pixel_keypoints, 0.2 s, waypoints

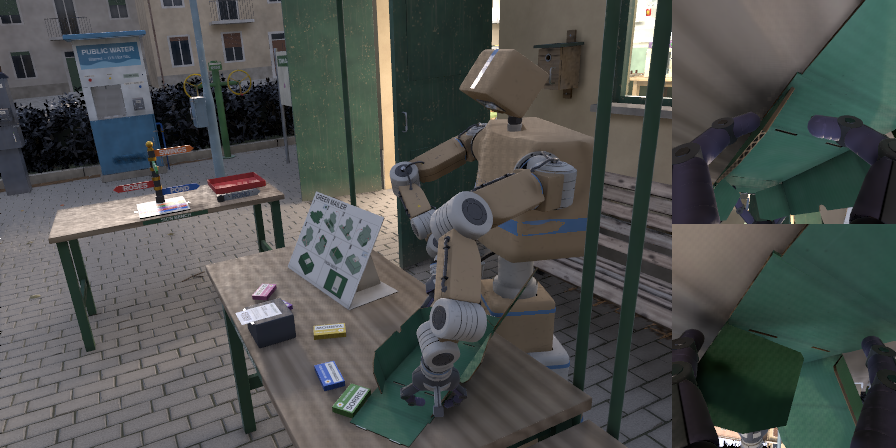R 300 282 1379, 2 94 -35, 100 -5 -8, 126, tips 0 -78 144, 0 77 145. L 209 385 1084, 10 71 69, -99 5 10, 38, tips 0 27 129, 0 -28 140. Base. Camera 800, -8 -94 -33

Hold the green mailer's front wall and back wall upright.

R604588503581653503635652499t500475482i500525484 L593726491577777484608776482t500504501i500496487 B500500500
